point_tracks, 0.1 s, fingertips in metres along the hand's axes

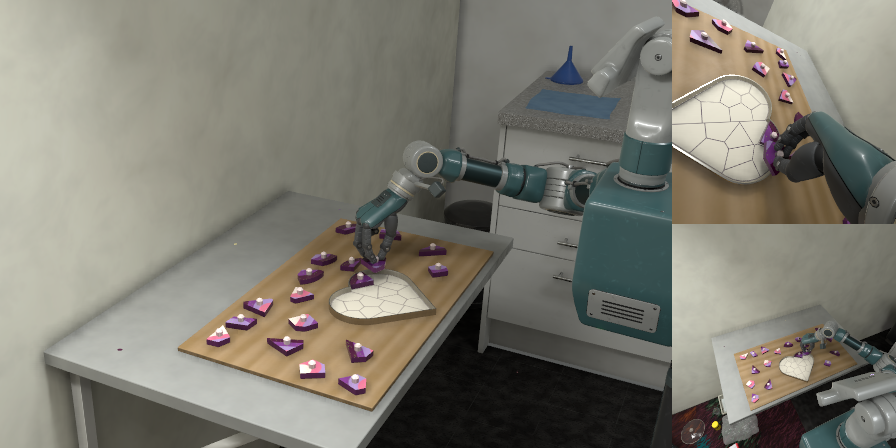R 84 65 1786, -2 91 41, -92 14 -35, 5, tips 15 36 124, 24 57 125, 6 56 125, -10 42 56, -22 41 51. Base. Camera 849, 2 -91 -41
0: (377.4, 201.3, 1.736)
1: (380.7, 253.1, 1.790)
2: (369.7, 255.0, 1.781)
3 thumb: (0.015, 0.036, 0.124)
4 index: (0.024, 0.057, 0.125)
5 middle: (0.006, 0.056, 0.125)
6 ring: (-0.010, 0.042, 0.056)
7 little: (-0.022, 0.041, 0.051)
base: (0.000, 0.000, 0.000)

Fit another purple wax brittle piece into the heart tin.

0: (379.5, 207.0, 1.734)
1: (381.4, 259.1, 1.787)
2: (372.8, 260.6, 1.779)
3 thumb: (0.016, 0.044, 0.122)
4 index: (0.023, 0.052, 0.124)
5 middle: (0.006, 0.054, 0.124)
7 little: (-0.021, 0.041, 0.051)
